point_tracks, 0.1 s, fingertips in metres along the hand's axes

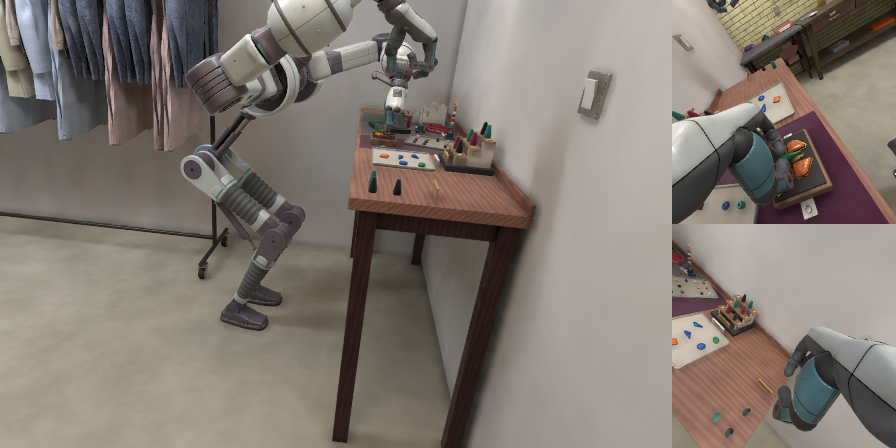R 175 -348 1102, -8 91 40, 97 -2 24, 8, tips 24 37 133, 26 78 135, 9 54 92. L 194 -350 1742, -15 90 41, 0 -41 91, 0, tips 24 -44 133, 27 -71 136, 9 -55 81. Camera 1270, 9 -92 -39
0: (415.1, 24.5, 1.055)
1: (402.1, 78.3, 1.099)
2: (413.1, 78.9, 1.106)
3 thumb: (0.024, 0.037, 0.133)
4 index: (0.026, 0.078, 0.135)
5 middle: (0.009, 0.054, 0.092)
10: (392.6, 99.2, 1.693)
11: (385.8, 130.4, 1.751)
12: (386.3, 131.6, 1.733)
13 thumb: (0.024, -0.044, 0.133)
14 index: (0.027, -0.071, 0.136)
15 middle: (0.009, -0.055, 0.081)

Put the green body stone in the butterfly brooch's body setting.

0: (415.0, 24.4, 1.055)
1: (401.9, 78.2, 1.099)
2: (413.1, 78.9, 1.106)
3 thumb: (0.024, 0.037, 0.134)
5 middle: (0.009, 0.054, 0.093)
10: (392.7, 100.0, 1.695)
11: (385.7, 131.2, 1.752)
12: (386.2, 132.4, 1.734)
13 thumb: (0.025, -0.048, 0.132)
14 index: (0.028, -0.067, 0.134)
